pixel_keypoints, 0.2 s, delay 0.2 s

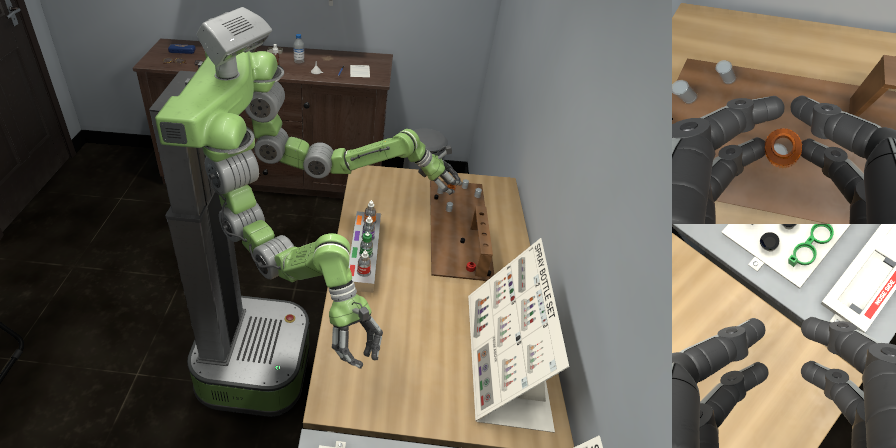R 61 306 1269, 28 95 16, -85 32 -41, 25, tips 18 -20 147, 18 20 147, -18 21 147, -18 -21 146. L 412 -140 1914, 74 50 46, 4 65 -76, 4, tips 18 12 143, 18 -8 142, -18 -20 146, -18 20 146. Base. Camera 1254, 2 -76 -65

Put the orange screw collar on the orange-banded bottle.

R511624500534689501516703499t500500500i500500500m500500500r500500500 L568404476592437474592434470t500500499i500500500m500513496r500487496 B500500500
